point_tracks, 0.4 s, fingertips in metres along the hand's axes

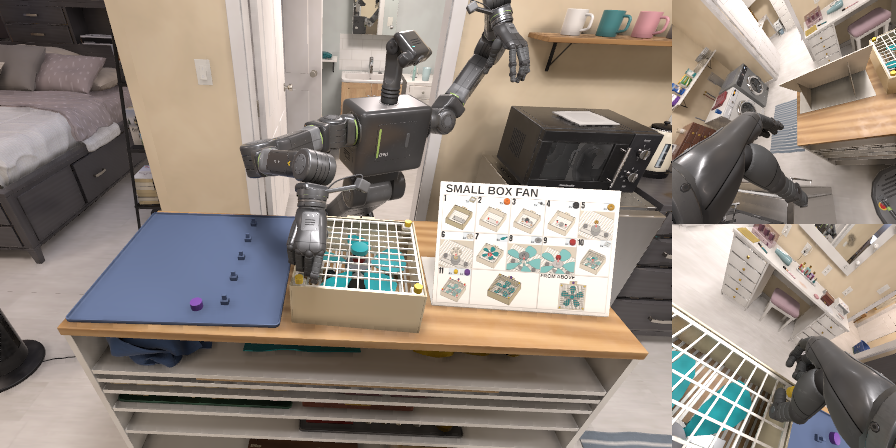R -41 104 757, -2 84 55, -7 54 -84, 21, tips 17 22 106, 17 72 107, 7 44 74, -10 41 65, -21 39 59. L 499 -456 1089, -3 84 55, -39 -51 76, 96, tips 15 12 123, 21 -106 124, 4 -106 125, -13 -107 122, -28 -104 102. Base. Camera 640, 3 -84 -55
0: (315.1, 224.8, 0.692)
1: (316.6, 265.9, 0.775)
2: (314.4, 278.8, 0.740)
3 thumb: (0.017, 0.022, 0.106)
4 index: (0.017, 0.072, 0.107)
5 middle: (0.007, 0.044, 0.074)
6 ring: (-0.010, 0.041, 0.065)
7 little: (-0.021, 0.039, 0.059)
10: (510.9, 28.3, 1.023)
11: (485.6, 69.6, 1.133)
12: (513.9, 76.9, 1.044)
13 thumb: (0.015, 0.012, 0.123)
14 index: (0.021, -0.106, 0.124)
15 middle: (0.004, -0.106, 0.125)
16 ring: (-0.013, -0.107, 0.122)
17 little: (-0.028, -0.104, 0.102)
base: (0.000, 0.000, 0.000)

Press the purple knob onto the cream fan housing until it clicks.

0: (254.0, 230.6, 0.712)
1: (262.7, 270.2, 0.794)
2: (255.8, 282.6, 0.760)
3 thumb: (0.017, 0.021, 0.107)
6 ring: (-0.010, 0.040, 0.066)
7 little: (-0.021, 0.039, 0.060)
10: (510.9, 28.4, 1.023)
11: (485.6, 69.6, 1.133)
12: (513.9, 77.0, 1.044)
